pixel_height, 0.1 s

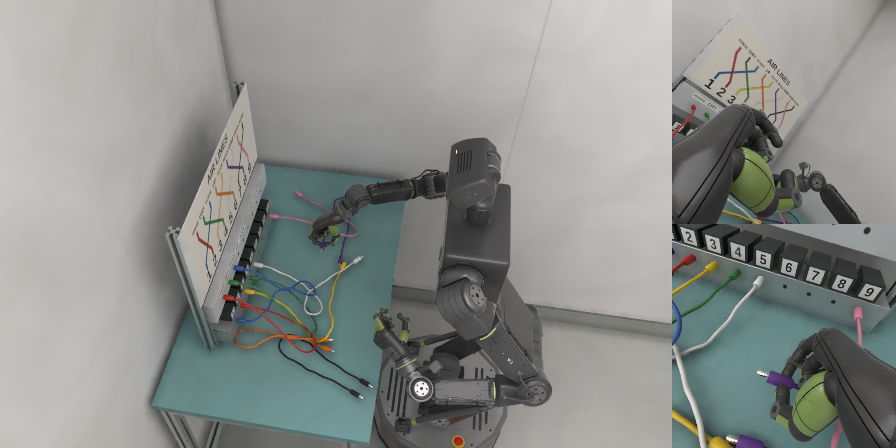R -72 1698 1315, -9 90 -42, -98 0 20, 2, tips 18 34 106, 18 58 108, 7 44 64, -10 41 57, -22 41 52. L 133 1497 938, 10 -9 99, 87 49 -5, 17, tips 17 -25 106, 17 -69 108, 6 -44 75, -10 -40 66, -21 -39 59. Base. Camera 1746, -1 77 64, 100 2 0

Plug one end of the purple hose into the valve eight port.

R322245055500500500498t501511495i502488493m500500500r500500500l500501499 L392309249500500500501t500500500i500500500m500500500l500500499 B500500500
